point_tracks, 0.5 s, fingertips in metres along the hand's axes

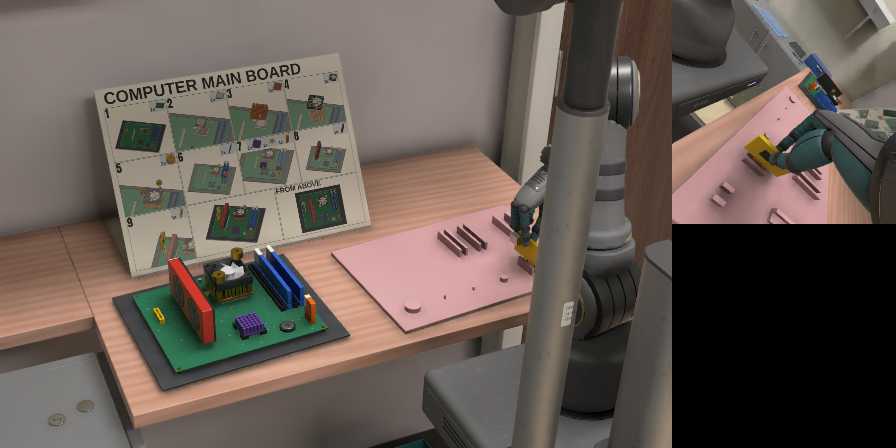R 303 23 1681, -1 85 52, -88 23 -41, 0, tips 13 31 105, 14 45 106, 5 37 55. Base. Camera 1831, 1 -85 -52
0: (536.2, 170.6, 1.618)
1: (532.8, 236.2, 1.685)
2: (522.5, 239.2, 1.677)
3 thumb: (0.013, 0.031, 0.105)
4 index: (0.014, 0.045, 0.106)
5 middle: (0.005, 0.037, 0.055)
base: (0.000, 0.000, 0.000)

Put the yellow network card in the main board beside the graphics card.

0: (465.6, 160.0, 1.575)
1: (464.9, 227.7, 1.641)
2: (454.0, 230.8, 1.633)
3 thumb: (0.014, 0.040, 0.102)
4 index: (0.015, 0.036, 0.104)
